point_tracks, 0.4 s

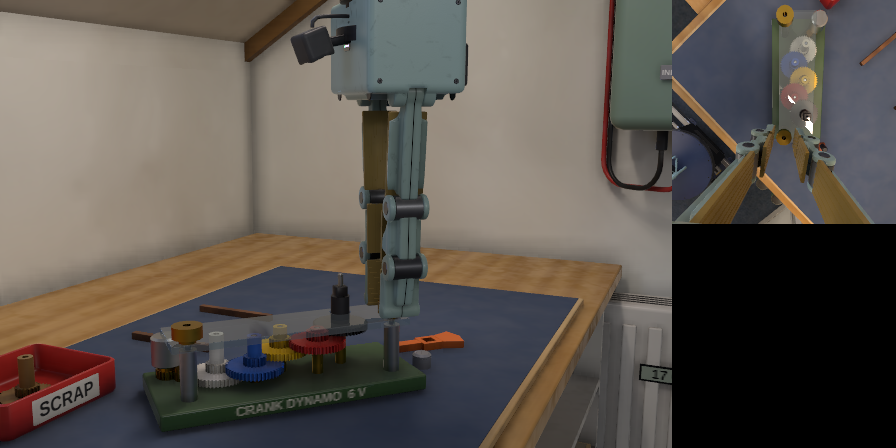R 48 52 651, 0 99 16, -25 -16 95, 31. Camera 259, 0 -99 -16
0: (391.6, 144.4, 0.631)
1: (400.0, 289.2, 0.626)
2: (381.0, 275.6, 0.675)

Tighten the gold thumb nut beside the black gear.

0: (391.5, 144.4, 0.632)
1: (415.3, 286.4, 0.635)
2: (366.2, 278.1, 0.666)
